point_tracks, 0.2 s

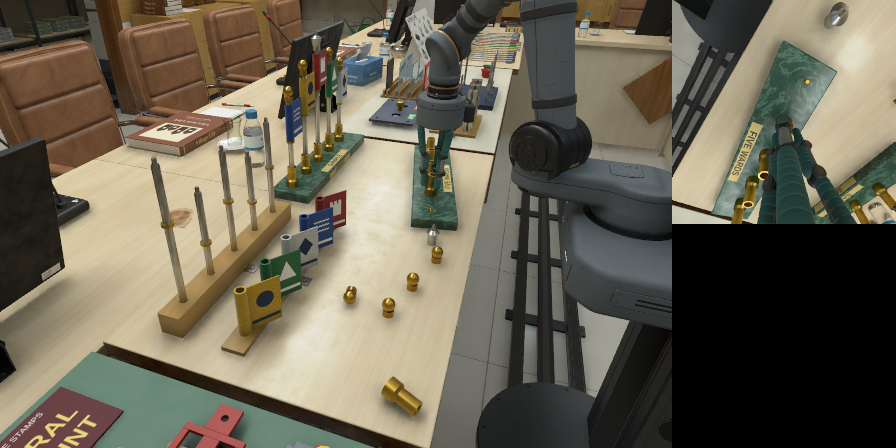R 224 -102 1088, 0 86 52, -51 44 -73, 20. Base. Camera 535, 0 -86 -52
0: (437.0, 130.1, 1.026)
1: (434.3, 176.2, 1.103)
2: (428.0, 182.7, 1.074)
base: (0.000, 0.000, 0.000)

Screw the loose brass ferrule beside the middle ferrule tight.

0: (437.0, 130.0, 1.026)
1: (433.9, 176.6, 1.101)
2: (428.4, 182.2, 1.076)
